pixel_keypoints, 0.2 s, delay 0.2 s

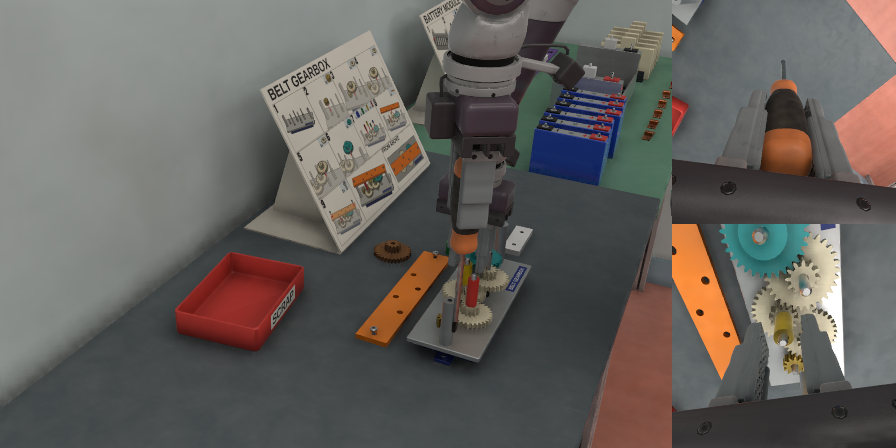R 189 49 1158, -3 88 47, 89 23 -38, 29. L 129 -17 800, -1 88 47, 10 47 -88, 30. Base. Camera 1541, 2 -88 -47

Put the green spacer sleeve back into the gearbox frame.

R636379534612486532644498533 L642299499636486504626459494 B500500500
